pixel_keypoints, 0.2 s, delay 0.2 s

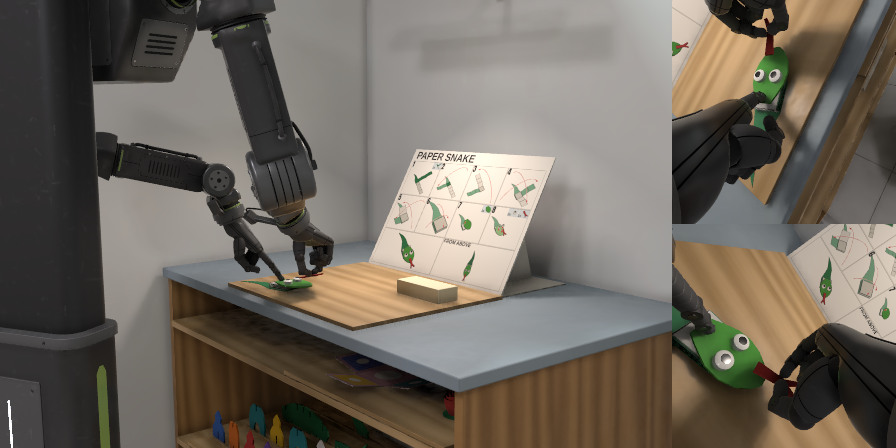R -46 104 1625, 9 99 8, 63 -12 77, 0, tips 15 31 90, 15 47 92, 6 37 55, -8 35 49, -18 34 45. L -197 108 1676, -29 95 8, -94 -27 -20, 0, tips 22 -70 73, 23 -123 78, 4 -34 53, -8 -32 49, -20 -31 45. Base. Camera 381, -1 -99 -15

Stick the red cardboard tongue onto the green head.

R476497498474589499482586502t500503498i500497498m500500500r500500500l500500501 L419495500397577500407581500t500500500i499502503m500500500r500500500l500500500 B500500500
